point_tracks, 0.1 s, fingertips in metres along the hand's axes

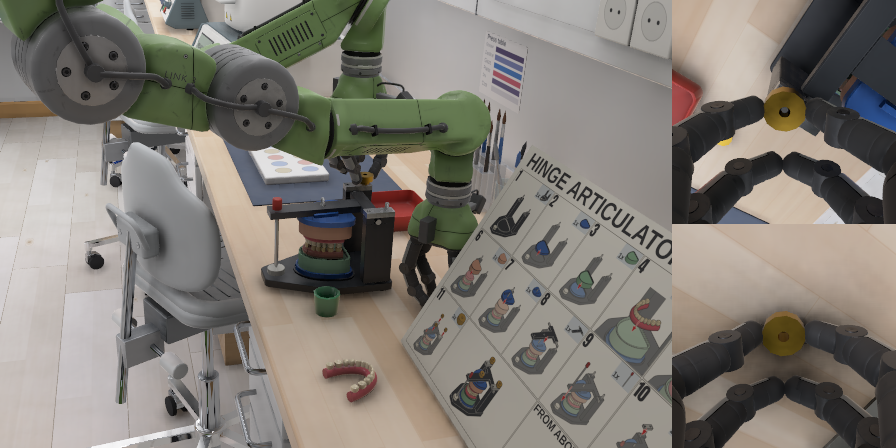R 142 104 1079, -4 91 41, 76 29 -58, 22, tips 19 -19 147, 18 19 147, -18 7 143, -18 -7 143. L 31 -84 1175, -4 91 41, -66 28 -69, 22, tips 18 19 147, 18 -19 147, -18 -8 143, -18 7 143. Base. Camera 1396, 4 -91 -41
0: (444.2, 218.8, 1.030)
1: (423.4, 291.3, 1.091)
2: (448.3, 301.7, 1.067)
3 thumb: (0.019, -0.019, 0.147)
4 index: (0.018, 0.019, 0.147)
5 middle: (-0.018, 0.007, 0.143)
6 ring: (-0.018, -0.007, 0.143)
10: (359.0, 91.5, 1.126)
11: (346.3, 171.4, 1.160)
12: (363.9, 165.1, 1.189)
13 thumb: (0.018, 0.019, 0.147)
14 index: (0.018, -0.019, 0.147)
15 middle: (-0.018, -0.008, 0.143)
16 ring: (-0.018, 0.007, 0.143)
base: (0.000, 0.000, 0.000)

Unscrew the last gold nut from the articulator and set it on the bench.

0: (444.8, 214.7, 1.027)
1: (422.8, 287.3, 1.089)
2: (449.8, 298.5, 1.063)
3 thumb: (0.019, -0.020, 0.147)
4 index: (0.018, 0.021, 0.147)
5 middle: (-0.018, 0.009, 0.143)
6 ring: (-0.018, -0.009, 0.143)
10: (361.4, 91.2, 1.128)
11: (345.5, 170.2, 1.164)
12: (368.9, 165.2, 1.189)
13 thumb: (0.018, 0.020, 0.147)
14 index: (0.018, -0.020, 0.147)
15 middle: (-0.018, -0.009, 0.143)
16 ring: (-0.018, 0.009, 0.143)
